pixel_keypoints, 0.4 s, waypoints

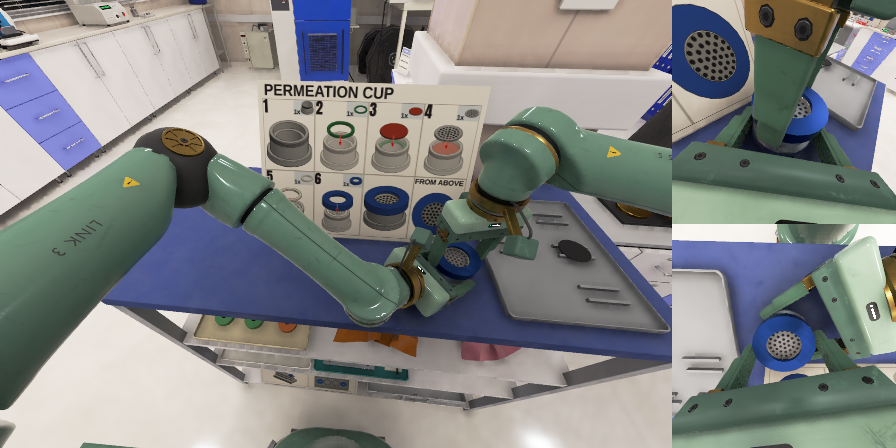R 220 57 427, 0 68 73, -99 11 -10, 80. L 216 84 455, 81 -8 57, 48 64 -60, 78. Base. Camera 1308, 0 -67 -74

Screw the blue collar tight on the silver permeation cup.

R651472500645566438597524560 L571584500629591507594540494 B500500500
